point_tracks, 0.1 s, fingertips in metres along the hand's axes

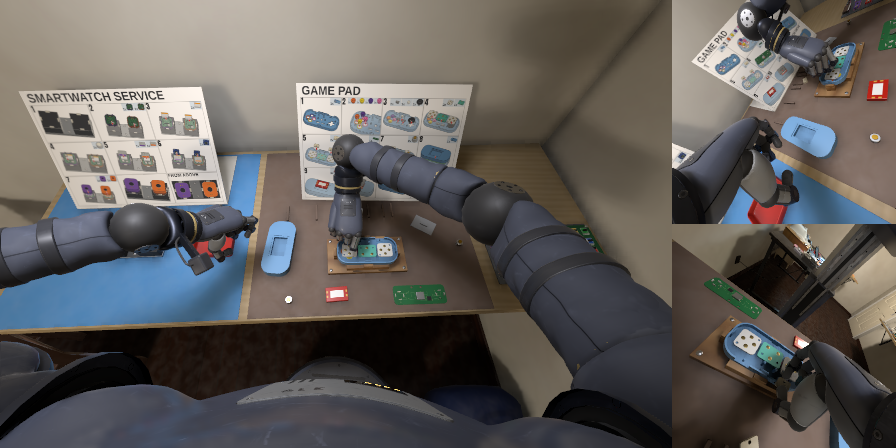R 40 38 706, 0 53 85, -3 85 -53, 4, tips 18 33 107, 18 58 108, 6 45 63, -10 42 56, -22 42 51. L -213 47 617, 0 53 85, -61 67 -42, 22, tips 16 -21 106, 17 -73 108, 6 -44 74, -10 -41 66, -22 -39 59. Base. Head 4 58. Camera 652, 0 -53 -85
0: (353.3, 211.4, 0.604)
1: (350.7, 234.0, 0.712)
2: (350.7, 242.2, 0.700)
3 thumb: (0.018, 0.033, 0.107)
4 index: (0.018, 0.058, 0.108)
5 middle: (0.006, 0.045, 0.063)
6 ring: (-0.010, 0.042, 0.056)
7 little: (-0.022, 0.042, 0.051)
10: (219.5, 213.8, 0.516)
11: (231.3, 251.0, 0.609)
12: (245.8, 237.5, 0.626)
13 thumb: (0.016, -0.021, 0.106)
14 index: (0.017, -0.073, 0.108)
15 middle: (0.006, -0.044, 0.074)
16 ring: (-0.010, -0.041, 0.066)
17 little: (-0.022, -0.039, 0.059)
base: (0.000, 0.000, 0.000)
head: (0.070, 1.013)

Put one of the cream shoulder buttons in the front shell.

0: (353.7, 210.9, 0.601)
1: (351.1, 234.4, 0.708)
2: (351.1, 241.3, 0.698)
3 thumb: (0.018, 0.037, 0.104)
4 index: (0.020, 0.052, 0.106)
7 little: (-0.021, 0.042, 0.051)
10: (219.6, 213.5, 0.516)
11: (231.3, 250.8, 0.609)
12: (245.9, 237.2, 0.627)
14 index: (0.016, -0.073, 0.108)
15 middle: (0.006, -0.044, 0.073)
17 little: (-0.021, -0.038, 0.060)
